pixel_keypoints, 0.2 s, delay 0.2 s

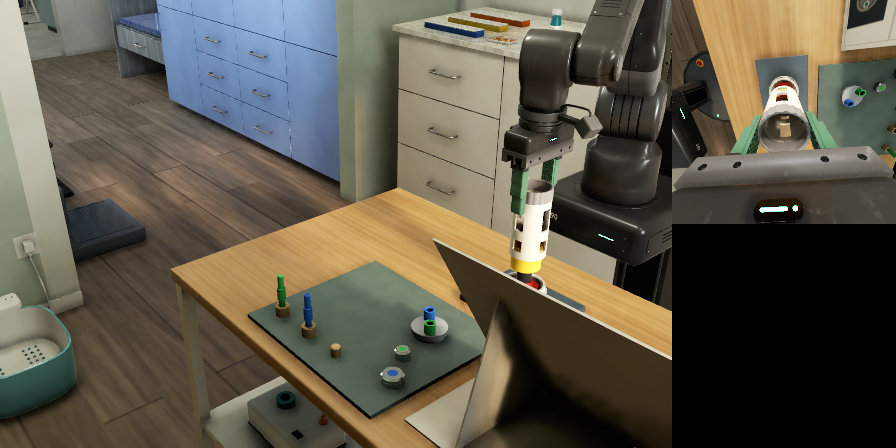R 306 -38 1129, 2 89 45, -79 29 -54, 58. Base. Camera 680, -3 -89 -45

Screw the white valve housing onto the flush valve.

R699392518705488514678508519 B500500500
